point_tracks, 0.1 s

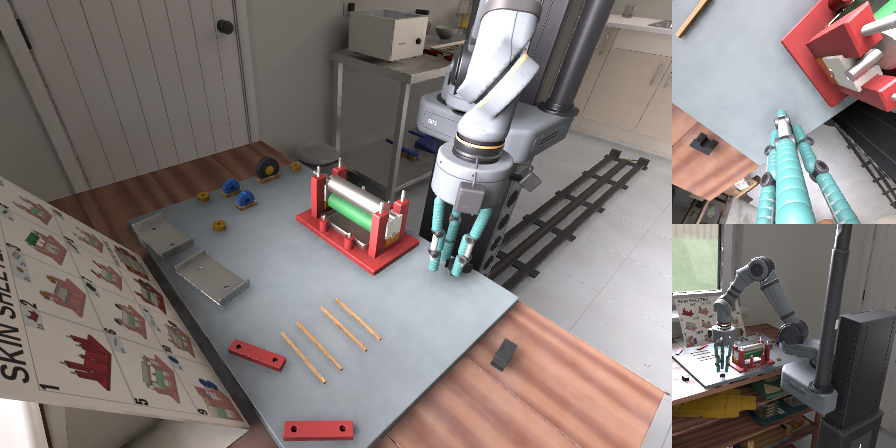R 187 63 622, -3 81 59, -69 -44 57, 28. Base. Camera 467, 3 -80 -60
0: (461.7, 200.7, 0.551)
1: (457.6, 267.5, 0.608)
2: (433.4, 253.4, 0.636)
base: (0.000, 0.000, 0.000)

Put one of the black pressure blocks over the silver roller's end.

0: (462.2, 181.7, 0.535)
1: (455.4, 250.5, 0.595)
2: (435.6, 240.0, 0.616)
